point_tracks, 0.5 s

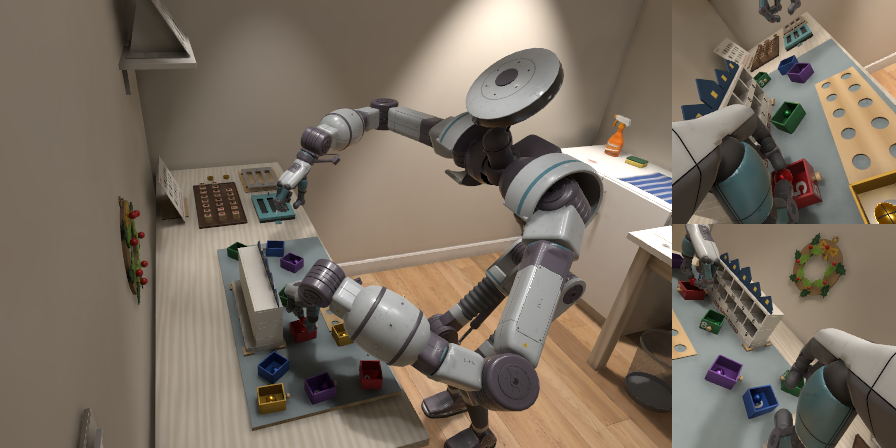R -158 -48 1565, -14 90 41, -65 22 -73, 18, tips 24 32 133, 25 85 135, 9 55 92. L -91 261 1230, -7 85 52, 55 47 -69, 6, tips 25 -38 133, 27 -73 136, 9 -55 79. Base. Camera 909, 5 -86 -51
0: (292.2, 175.5, 1.516)
1: (292.4, 207.8, 1.579)
2: (284.4, 210.0, 1.551)
3: (0.024, 0.032, 0.133)
4: (0.025, 0.085, 0.135)
5: (0.009, 0.055, 0.092)
10: (302.1, 285.7, 1.168)
11: (303.2, 323.9, 1.221)
12: (298.3, 317.9, 1.239)
13: (0.025, -0.038, 0.133)
14: (0.027, -0.073, 0.136)
15: (0.009, -0.055, 0.079)
base: (0.000, 0.000, 0.000)

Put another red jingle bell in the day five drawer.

4: (0.026, 0.085, 0.135)
5: (0.009, 0.055, 0.093)
10: (301.3, 288.5, 1.171)
11: (302.2, 325.8, 1.227)
12: (298.5, 321.2, 1.241)
13: (0.025, -0.041, 0.132)
14: (0.027, -0.069, 0.134)
